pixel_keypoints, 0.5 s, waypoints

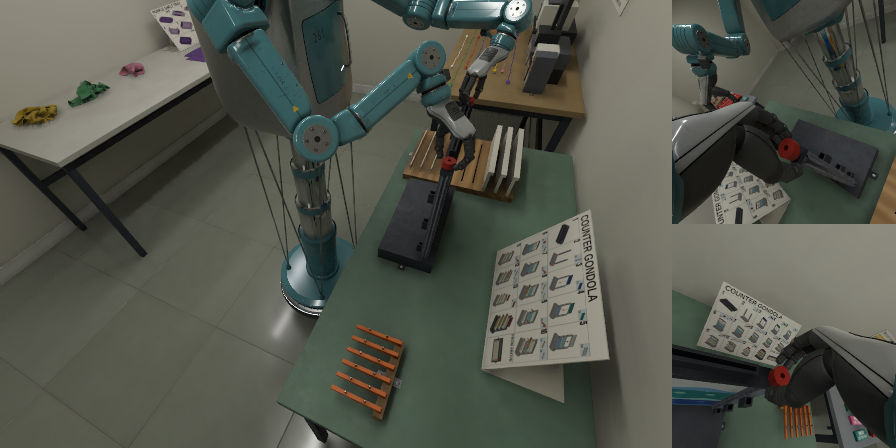R 273 -156 733, 5 68 74, 62 55 -55, 39, tips 15 20 124, 24 74 126, 7 74 125. L 410 -384 930, 5 67 74, 76 -51 41, 40, tips 14 -20 124, 24 -74 126, 6 -76 125. Base. Camera 1600, -5 -67 -74

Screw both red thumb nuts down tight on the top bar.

R627324484600399463627393511t500500500i500500500m500501500 L646241488633300494635312484t500500500i500501500m501502500 B500500500
